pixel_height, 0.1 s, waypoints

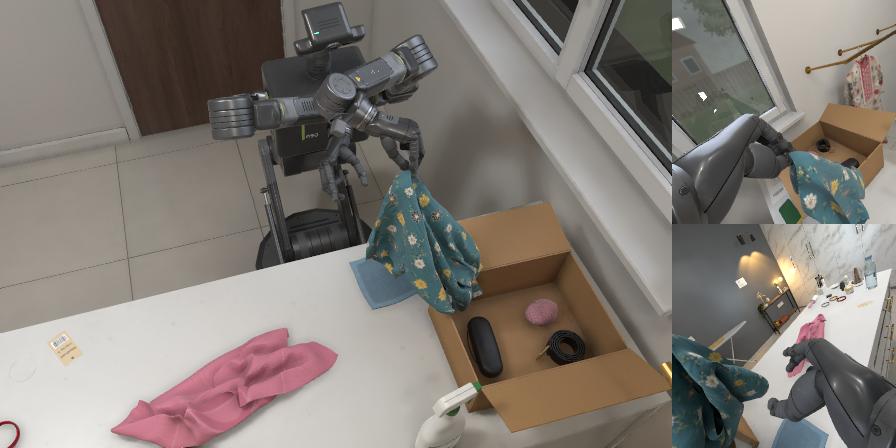R 42 1101 948, 53 41 -74, -81 -2 -59, 62, tips 15 14 124, 23 103 125, 6 78 125, -10 40 66, -22 39 60. L 161 947 863, 35 88 -33, -92 40 7, 0, tips 15 -43 124, 26 -51 126, 6 -43 123, -10 -43 56, -22 -42 51. Camera 1401, 0 80 61, 100 0 0

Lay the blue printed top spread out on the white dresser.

R356189290501509498497t500502500i500500500m500498500r500500500l500500500 L405172440499494502500t506458473i491523488m498517488r500500500l500500500
